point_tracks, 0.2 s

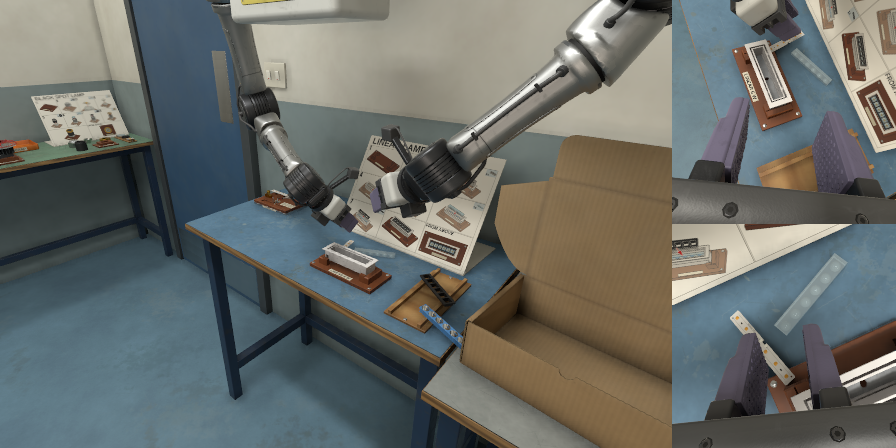R 28 -6 1009, 59 52 62, 53 34 -78, 30. L 105 -47 743, -28 19 94, 94 -16 31, 50. Base. Camera 526, -1 -91 -42
0: (317.2, 194.9, 0.934)
1: (340.5, 217.7, 1.028)
2: (350.9, 224.0, 0.989)
10: (419.8, 180.1, 0.630)
11: (405.3, 196.1, 0.754)
12: (372.9, 201.0, 0.732)
base: (0.000, 0.000, 0.000)

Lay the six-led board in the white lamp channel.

0: (320.7, 194.7, 0.933)
1: (338.9, 216.8, 1.034)
2: (351.6, 222.6, 1.000)
10: (419.8, 180.2, 0.630)
11: (405.3, 196.1, 0.754)
12: (372.9, 201.0, 0.732)
